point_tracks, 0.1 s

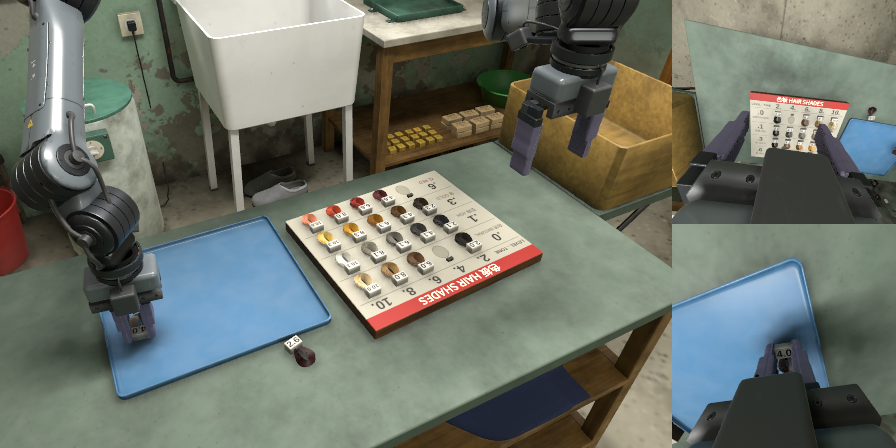R -298 158 816, -1 78 62, -95 19 -26, 23. L 290 -94 730, -1 78 62, -90 27 -35, 94. Base. Camera 1461, 1 -78 -62
0: (119.1, 269.7, 0.742)
1: (152.7, 324.2, 0.822)
2: (123.0, 331.1, 0.811)
10: (575.1, 67.8, 0.655)
11: (517.0, 162.9, 0.710)
12: (580.7, 143.8, 0.750)
base: (0.000, 0.000, 0.000)

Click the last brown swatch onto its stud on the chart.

0: (125.1, 256.5, 0.732)
1: (150.6, 314.7, 0.809)
2: (136.7, 318.0, 0.804)
10: (574.9, 67.9, 0.656)
11: (516.8, 163.0, 0.710)
12: (580.5, 143.9, 0.751)
